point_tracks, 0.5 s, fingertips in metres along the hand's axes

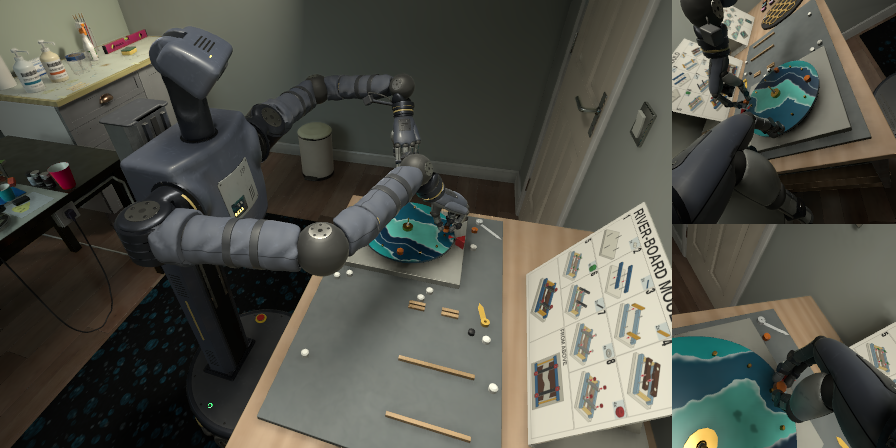R 284 6 992, 4 77 64, 98 -16 12, 8, tips 15 37 123, 24 58 125, 5 60 125, -10 42 56, -22 41 51. L 191 -185 1165, 5 76 65, -2 -65 76, 96, tips 15 12 123, 24 -106 124, 7 -106 126, -10 -40 66, -21 -39 60. Base. Camera 742, -5 -77 -64
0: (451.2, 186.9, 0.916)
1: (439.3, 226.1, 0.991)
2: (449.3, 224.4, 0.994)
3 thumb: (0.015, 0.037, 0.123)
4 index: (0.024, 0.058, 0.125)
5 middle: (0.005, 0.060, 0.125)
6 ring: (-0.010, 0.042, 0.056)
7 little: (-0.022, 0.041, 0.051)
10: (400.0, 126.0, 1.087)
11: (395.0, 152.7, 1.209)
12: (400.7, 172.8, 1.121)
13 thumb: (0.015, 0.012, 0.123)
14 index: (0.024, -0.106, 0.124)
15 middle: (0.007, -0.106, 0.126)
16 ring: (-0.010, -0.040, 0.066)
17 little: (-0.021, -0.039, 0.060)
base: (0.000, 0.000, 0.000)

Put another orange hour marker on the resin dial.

0: (450.4, 191.4, 0.924)
1: (440.0, 229.6, 0.999)
2: (447.2, 228.4, 1.002)
3 thumb: (0.016, 0.048, 0.119)
4 index: (0.023, 0.052, 0.123)
5 middle: (0.005, 0.055, 0.122)
7 little: (-0.021, 0.041, 0.052)
14 index: (0.024, -0.106, 0.125)
15 middle: (0.006, -0.106, 0.127)
